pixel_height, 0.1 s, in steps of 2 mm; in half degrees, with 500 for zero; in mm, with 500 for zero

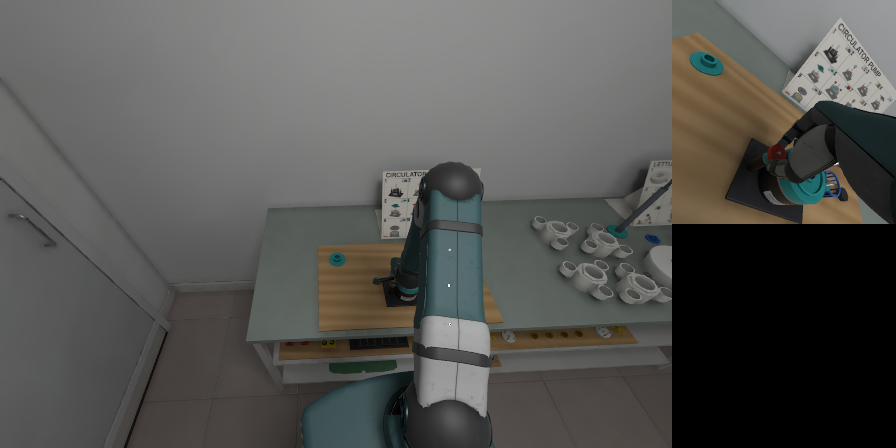R 205 871 542, 0 100 0, 15 0 99, 10, tips 15 29 124, 16 63 126, 6 44 65. Camera 1739, 0 73 68, 100 0 0

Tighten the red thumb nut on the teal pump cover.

R392279434500500500490t501514496i502486495m500501498
